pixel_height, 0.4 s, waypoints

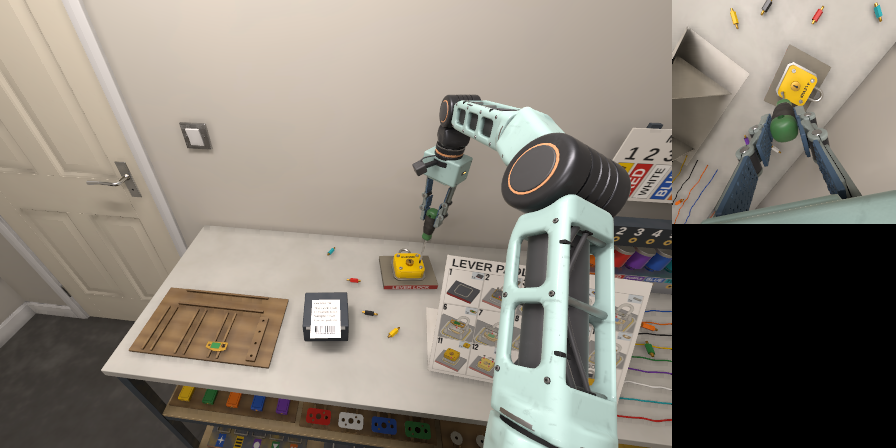R 259 504 649, 0 100 1, -67 -1 74, 31. Base. Camera 773, 0 63 77, 100 0 0

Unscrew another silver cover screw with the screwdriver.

R414215269499536500470 B500500500
